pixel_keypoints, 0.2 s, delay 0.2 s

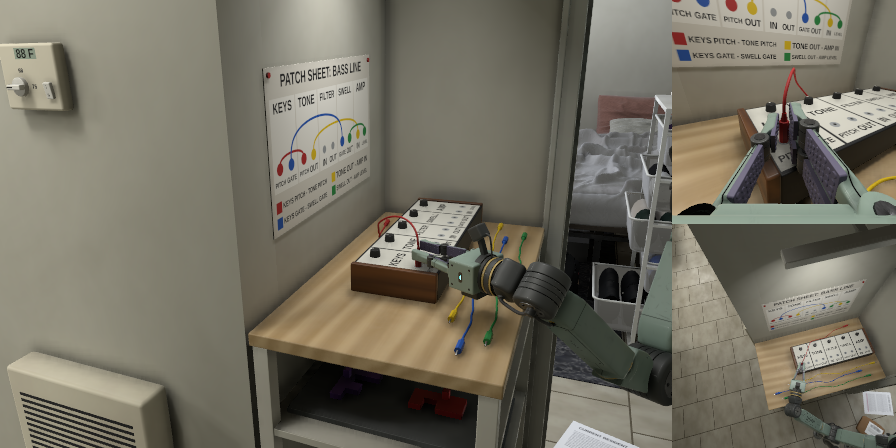R 165 57 1070, -63 -19 75, 78 -23 59, 11. Base. Camera 484, -3 -95 -32

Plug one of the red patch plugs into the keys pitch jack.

R637569501578550498593541504 B500500500
